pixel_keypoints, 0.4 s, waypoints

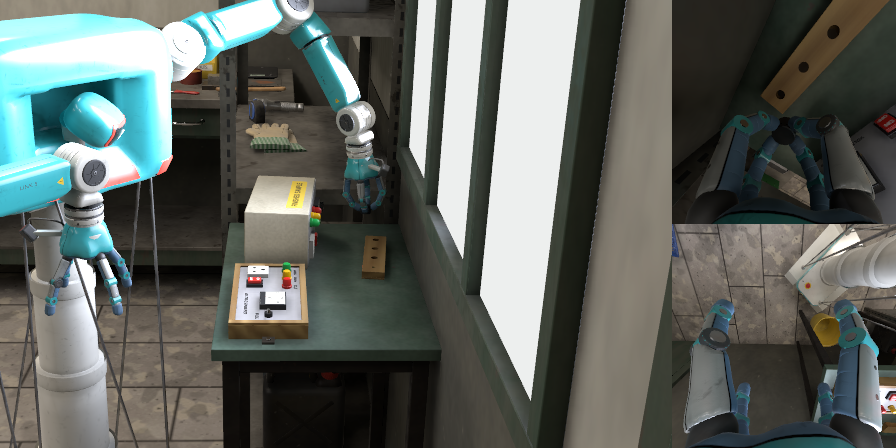R -397 113 1464, -3 93 35, 65 -25 72, 126, tips 0 -73 123, 72 0 123, 0 72 123, -72 0 123. L 70 -42 2136, 12 92 37, -16 38 -91, 19, tips 0 16 122, 16 0 121, 0 -17 122, -16 0 121. Base. Camera 815, 3 -93 -35

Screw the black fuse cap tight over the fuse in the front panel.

R250500500 L513403460517480464514475458t500481489i473500483m500529481r528500482 B500500500
